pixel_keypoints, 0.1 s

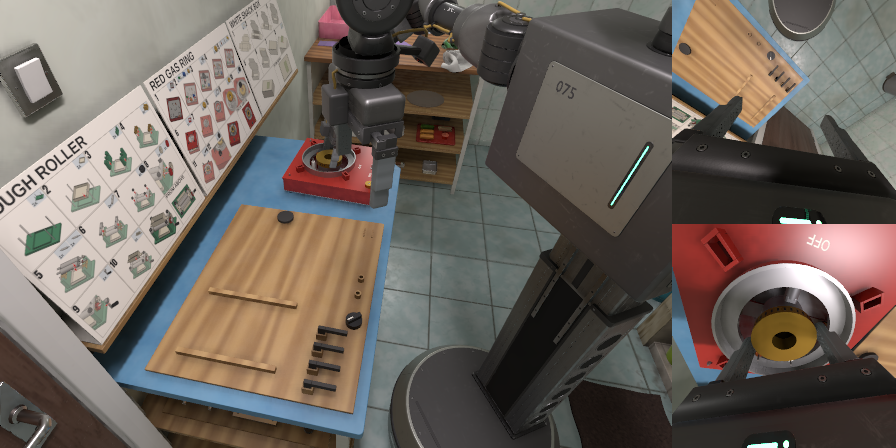R -20 -218 1247, -19 75 63, 26 66 -71, 83. L 31 -70 501, 0 73 69, 33 65 -69, 110. Base. Camera 779, 0 -73 -69

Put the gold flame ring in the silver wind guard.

R500347500489384503497412497 L527281500 B500500500
